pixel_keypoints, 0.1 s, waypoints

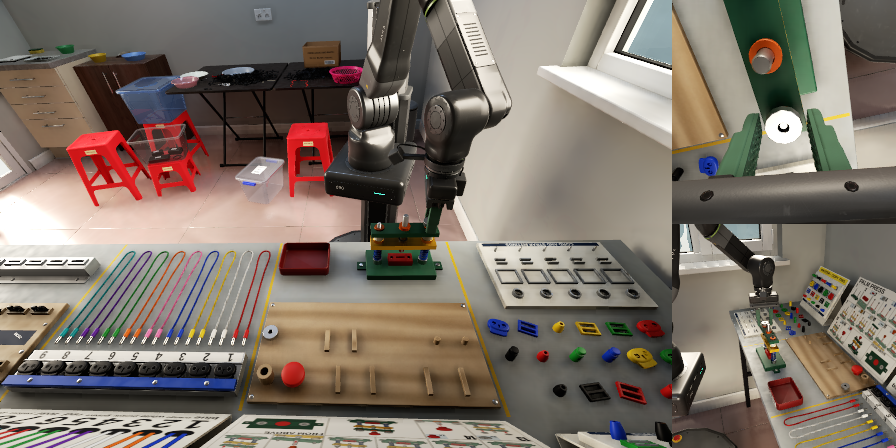R 202 -7 635, 4 76 65, 19 -64 74, 37. Base. Camera 1318, -5 -76 -64

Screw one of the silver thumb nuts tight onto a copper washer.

R603420502600506501587483501 B500500500
